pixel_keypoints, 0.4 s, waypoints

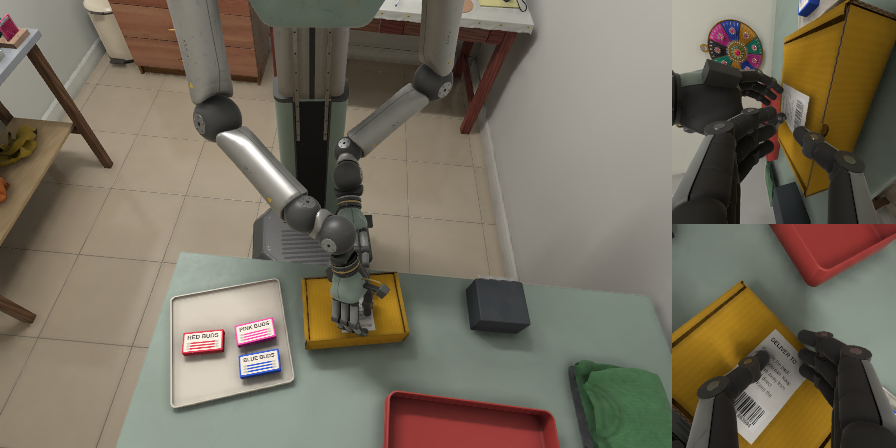R 57 213 872, 24 83 51, -55 55 -63, 32, tips 0 -26 145, 23 24 147, 0 24 147, -23 25 147. L 42 108 916, 5 97 -23, -8 23 97, 20, tips 0 20 145, 23 -17 147, 0 -18 146, -23 -18 147. Base. Camera 942, 6 -53 -84

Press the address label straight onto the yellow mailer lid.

R511569493528618492518639497t500500500i500500500m500500500r500501501 L537476502539550503543547503t500500500i500500499m500500500r500500500 B500500500
